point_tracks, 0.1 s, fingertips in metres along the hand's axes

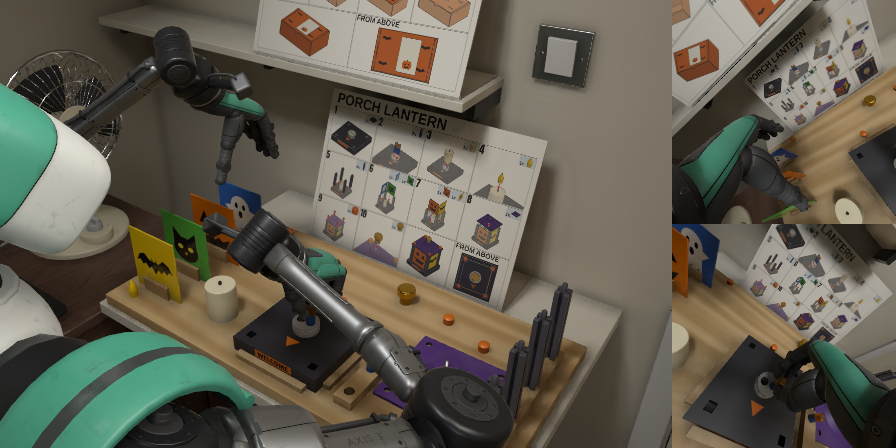R -40 126 1012, 3 82 57, 60 -47 65, 7, tips 15 35 124, 24 56 125, 6 57 125, -10 42 56, -22 42 51. L -140 -96 1058, 0 86 52, -59 42 -69, 96, tips 15 12 123, 21 -106 124, 4 -106 125, -13 -107 122, -28 -104 102. Base. Camera 1556, 0 -86 -52
0: (304.5, 242.6, 0.943)
1: (303.0, 311.3, 1.003)
2: (314.2, 301.3, 1.021)
3 thumb: (0.015, 0.035, 0.124)
4 index: (0.024, 0.056, 0.125)
5 middle: (0.006, 0.057, 0.125)
6 ring: (-0.010, 0.042, 0.056)
7 little: (-0.022, 0.042, 0.051)
10: (240.7, 89.5, 0.996)
11: (220.3, 176.0, 1.018)
12: (270.6, 149.8, 1.098)
13 thumb: (0.015, 0.012, 0.123)
14 index: (0.021, -0.106, 0.124)
15 middle: (0.004, -0.106, 0.125)
16 ring: (-0.013, -0.107, 0.122)
17 little: (-0.028, -0.104, 0.102)
base: (0.000, 0.000, 0.000)

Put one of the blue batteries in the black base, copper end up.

0: (304.5, 242.8, 0.943)
1: (302.5, 311.9, 1.003)
2: (314.7, 301.0, 1.022)
3 thumb: (0.015, 0.034, 0.124)
4 index: (0.024, 0.058, 0.125)
5 middle: (0.006, 0.059, 0.125)
6 ring: (-0.010, 0.041, 0.056)
7 little: (-0.021, 0.041, 0.052)
10: (240.7, 89.4, 0.996)
11: (220.3, 175.9, 1.018)
12: (270.6, 149.8, 1.098)
